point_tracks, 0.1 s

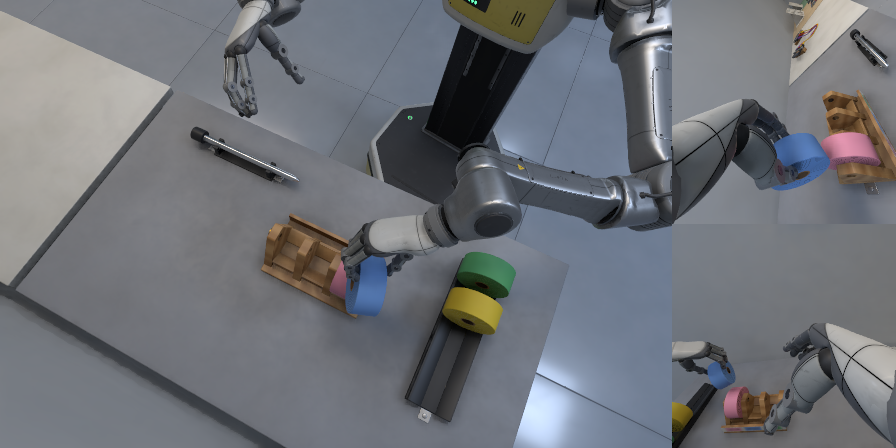R -106 -233 754, 44 81 40, -67 59 -45, 104, tips 9 -10 133, 25 112 135, 7 113 135, -11 113 131. L 64 73 745, -20 63 75, 98 15 14, 42, tips 14 -22 134, 25 -80 135, 6 -80 135, -11 -80 131. Base. Camera 1734, 1 -38 -92
0: (238.7, 22.7, 0.706)
1: (299.7, 75.2, 0.782)
2: (247.9, 107.0, 0.726)
3: (0.009, -0.010, 0.133)
4: (0.025, 0.112, 0.135)
5: (0.007, 0.113, 0.135)
6: (-0.011, 0.113, 0.131)
10: (392.9, 221.3, 0.655)
11: (389.0, 267.4, 0.749)
12: (354.4, 262.3, 0.741)
13: (0.014, -0.022, 0.134)
14: (0.025, -0.080, 0.135)
15: (0.006, -0.080, 0.135)
16: (-0.011, -0.080, 0.131)
base: (0.000, 0.000, 0.000)

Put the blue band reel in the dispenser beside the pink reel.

0: (238.6, 22.5, 0.706)
1: (299.6, 75.1, 0.782)
2: (247.8, 106.7, 0.726)
10: (374.3, 197.2, 0.673)
11: (368.3, 250.0, 0.758)
12: (342.5, 243.1, 0.756)
13: (0.016, -0.059, 0.122)
14: (0.023, -0.059, 0.130)
15: (0.006, -0.068, 0.131)
16: (-0.011, -0.076, 0.130)
